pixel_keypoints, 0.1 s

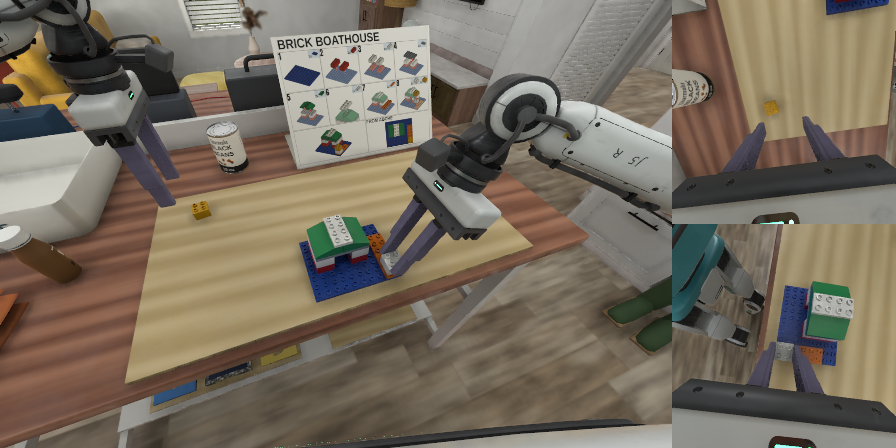R 100 59 422, -35 71 61, -32 -71 63, 30. L -304 -70 446, 0 67 75, 32 71 -63, 69. Base. Camera 405, 0 -66 -75

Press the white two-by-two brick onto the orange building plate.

R598473506562566513551538498 B500500500
